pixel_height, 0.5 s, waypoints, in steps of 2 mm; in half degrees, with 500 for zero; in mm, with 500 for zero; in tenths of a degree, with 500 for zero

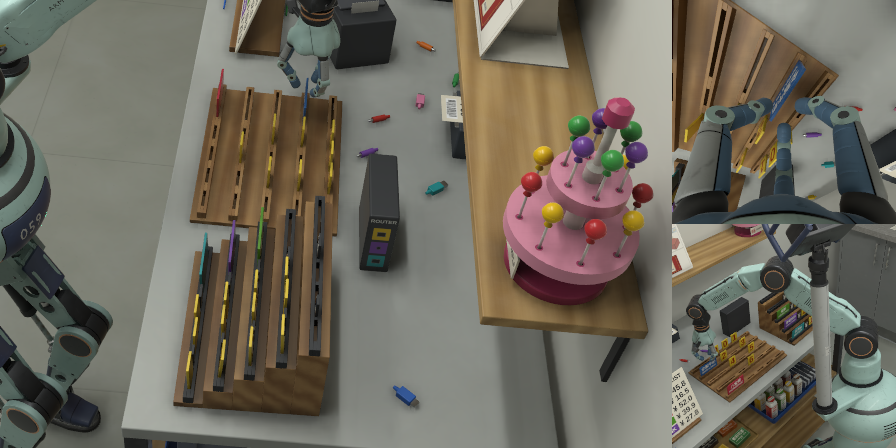R 81 1211 1479, 0 100 0, 100 0 -3, 30, tips 0 -23 146, 20 12 147, -20 11 147. Base. Camera 2132, 8 73 68, 99 -11 0

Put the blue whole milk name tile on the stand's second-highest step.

R308084455501500500499t500500500i499500500m500500500 B500500500
